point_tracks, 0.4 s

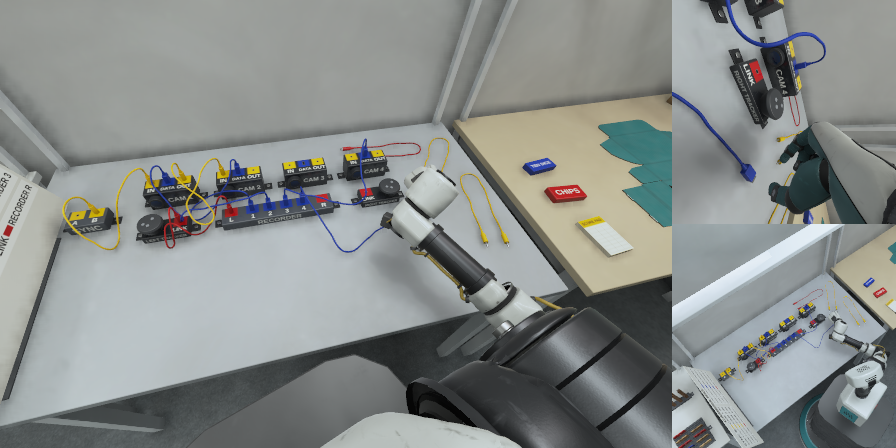R 231 -62 747, 53 34 78, -34 -76 56, 17, tips 15 24 124, 15 69 125, 7 43 74, -10 40 66, -22 39 59. Base. Head -29 50. Camera 1403, 3 -60 -80
0: (410.2, 176.8, 0.654)
1: (429.5, 203.8, 0.737)
2: (422.1, 193.5, 0.758)
3: (0.015, 0.024, 0.124)
4: (0.015, 0.069, 0.125)
5: (0.007, 0.043, 0.074)
6: (-0.010, 0.040, 0.066)
7: (-0.022, 0.039, 0.059)
base: (0.000, 0.000, 0.000)
head: (-0.499, 0.867)

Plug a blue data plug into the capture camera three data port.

0: (410.3, 179.5, 0.658)
1: (429.7, 206.1, 0.741)
2: (422.5, 195.9, 0.761)
4: (0.015, 0.068, 0.125)
7: (-0.021, 0.039, 0.058)
